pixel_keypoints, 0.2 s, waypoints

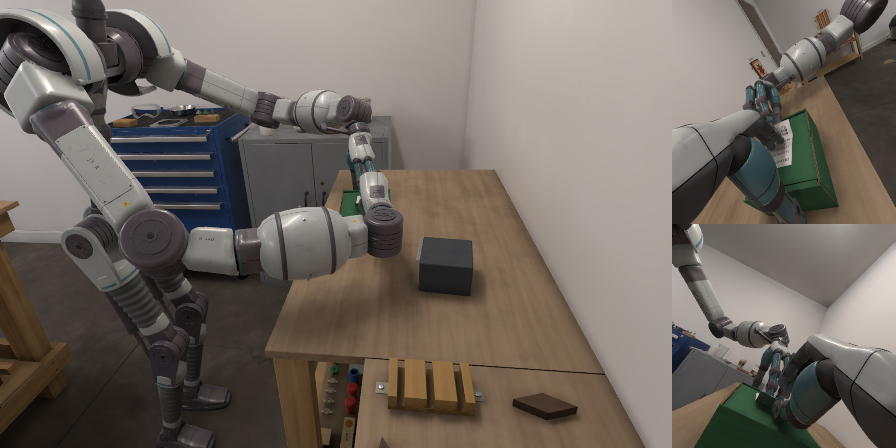R 86 -68 1104, 2 14 99, 4 -99 13, 23, tips 22 36 153, 30 79 155, 6 80 154. L 75 -96 1223, 9 95 29, -18 -27 95, 113, tips 21 9 153, 30 -125 155, 5 -124 154. Base. Camera 559, -6 -89 -45

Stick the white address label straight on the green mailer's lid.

R534446500531470501532451500t500500500i500500500m500500500 L521391502519445505530460499t500502500i500499500m500497500 B500500500
